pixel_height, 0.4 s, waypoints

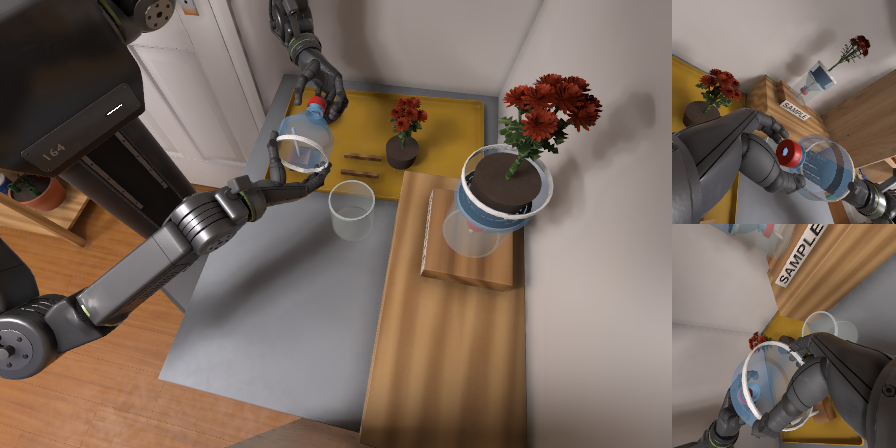R -86 461 370, 25 -7 96, 75 65 -15, 81, tips 14 -15 101, 18 91 102, 4 88 106, -10 85 103, -23 85 87. L -64 452 469, -26 13 -96, -94 -26 21, 52, tips 12 -8 104, 19 -72 106, 5 -72 105, -9 -34 52, -18 -33 48. Base. Camera 680, -6 89 45, 100 6 0

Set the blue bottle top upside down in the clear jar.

R301151220490504465496t498516503i500486504m499486501r501495501l500501500 L315104227507497525499t500500500i501500500m500501500r500501503l500500502 B500500500
